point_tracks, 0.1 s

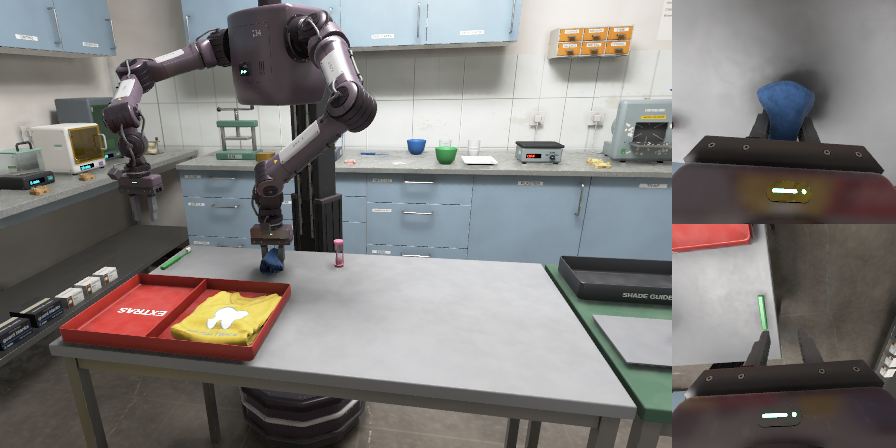R -556 -23 1225, 2 95 32, -98 -4 18, 40. L -179 121 1209, 2 95 32, -99 -1 10, 33. Base. Camera 509, -2 -95 -32
0: (138.1, 175.0, 1.187)
1: (154.4, 215.6, 1.220)
2: (136.0, 214.9, 1.231)
10: (270.3, 225.6, 1.170)
11: (264.2, 264.5, 1.212)
12: (282.3, 264.9, 1.207)
base: (0.000, 0.000, 0.000)

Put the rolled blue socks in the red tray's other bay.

0: (138.0, 175.0, 1.187)
1: (154.4, 215.6, 1.220)
2: (135.9, 215.0, 1.231)
10: (270.4, 225.6, 1.172)
11: (264.8, 264.6, 1.212)
12: (281.5, 265.0, 1.208)
